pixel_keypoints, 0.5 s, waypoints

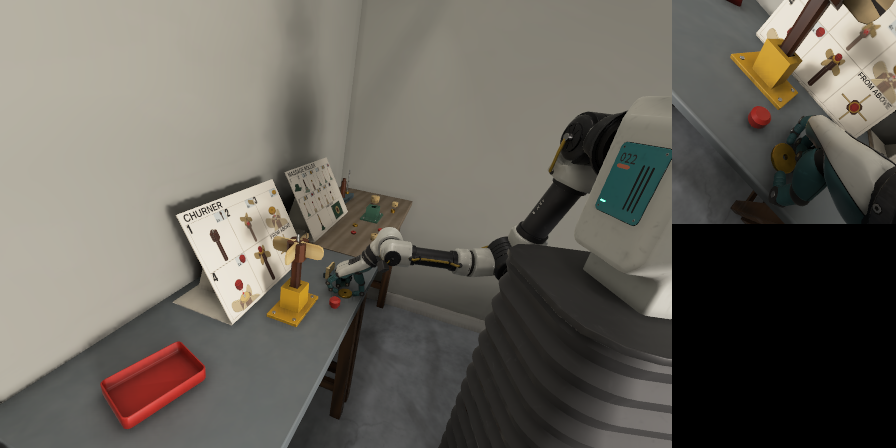R 27 220 961, -12 91 39, -99 -15 5, 28, tips 16 18 106, 17 77 107, 6 45 63, -10 42 56, -22 42 51. Base. Camera 563, 11 -92 -38

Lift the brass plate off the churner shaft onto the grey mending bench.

R514550496517602496499599497t501496500i500500500m500500500r500500500l501500500 B500500500
